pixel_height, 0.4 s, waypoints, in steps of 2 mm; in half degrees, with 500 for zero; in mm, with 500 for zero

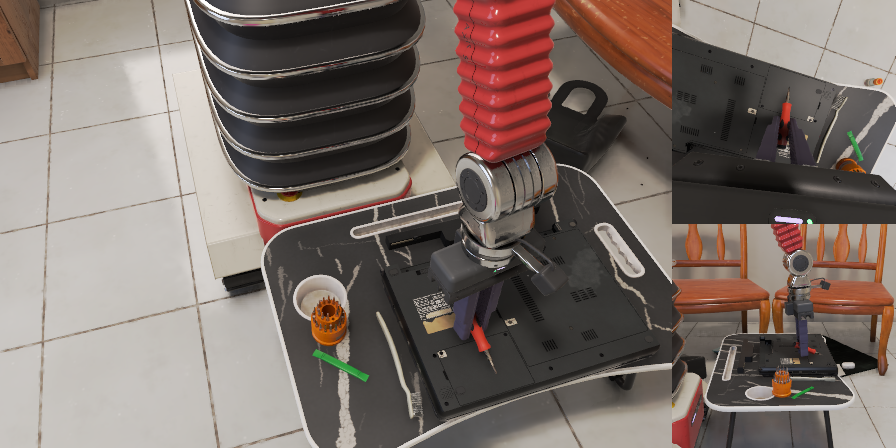R 177 709 368, 4 100 -8, -91 0 -42, 17. Camera 1023, -1 79 61, 100 1 0

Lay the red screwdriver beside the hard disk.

R468324153509500504497
